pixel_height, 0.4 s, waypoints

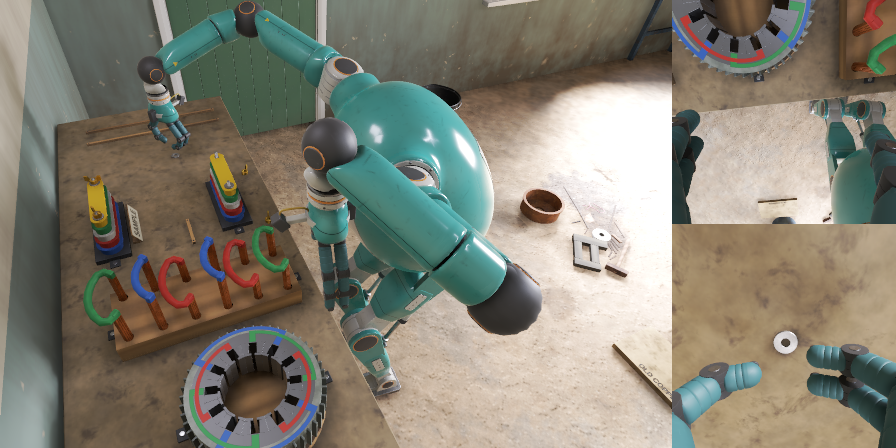R -467 804 1144, 0 100 -1, 89 0 -46, 32, tips 0 -25 130, 12 24 131, -12 24 131. L 2 575 491, 0 100 0, -25 0 97, 126, tips 0 75 145, 12 -74 147, -12 -74 147. Base. Camera 846, 2 70 71, 100 -3 0

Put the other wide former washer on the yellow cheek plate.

R174154001500500500501t500500500i500500500m500500500 L325264271
